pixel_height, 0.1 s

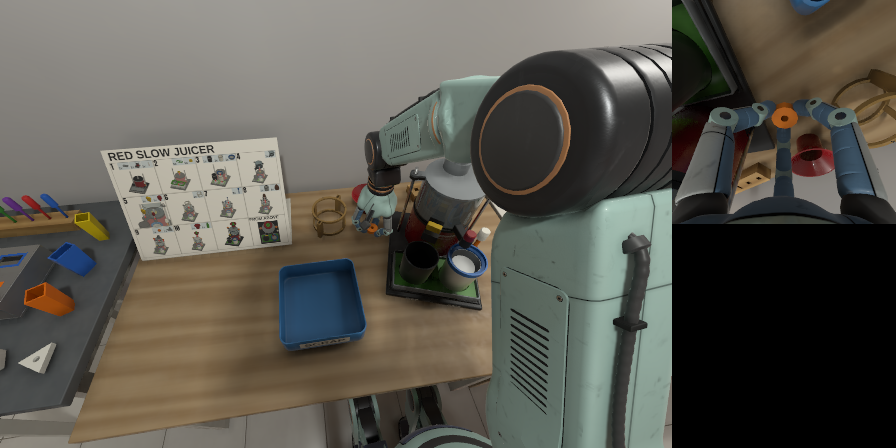R 98 556 437, -1 100 1, -59 -1 81, 23, tips 0 -19 146, 17 10 146, -17 9 146. Base. Head -8 51. Camera 644, 0 78 63, 100 0 0

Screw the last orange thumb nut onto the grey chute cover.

R378213141499480499485t500511495i483491491m515492492 B500500500 E501500
